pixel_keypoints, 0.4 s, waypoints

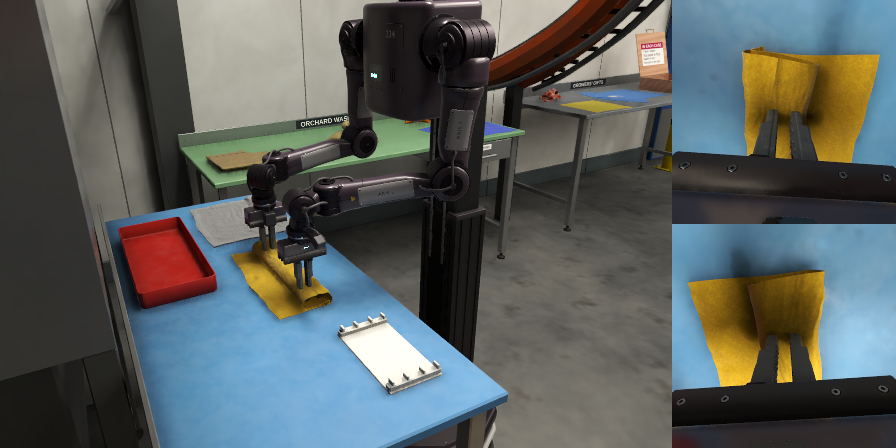R -197 62 1513, 3 92 38, 89 -20 41, 12. L -80 146 1303, 3 92 39, -89 21 -41, 12. Base. Camera 677, -3 -92 -39

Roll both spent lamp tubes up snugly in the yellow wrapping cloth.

R415477490415536491425533491 L450527488446595487461589490 B500499500
